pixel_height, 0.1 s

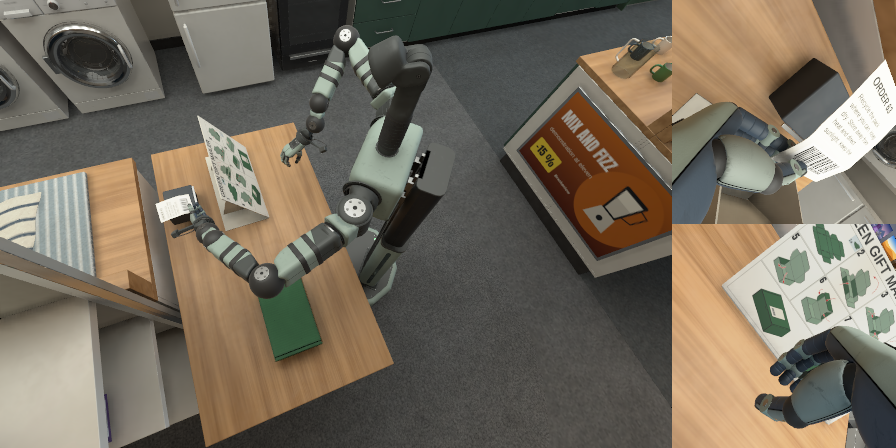R -78 1065 755, -2 100 -1, -89 -2 -45, 20, tips 13 23 105, 17 56 105, 3 56 105, -11 56 102. L -421 1021 509, -56 1 83, -1 -100 0, 0, tips 13 -33 104, 18 -40 105, 3 -45 104, -11 -38 102. Base. Camera 1197, 8 91 41, 100 -9 0

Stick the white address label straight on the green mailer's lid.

R292162133500500500499t500499500i500499500m500501500r500500500 L190207176500500500500t501491497i499506497m500503498r500500500 B484521546
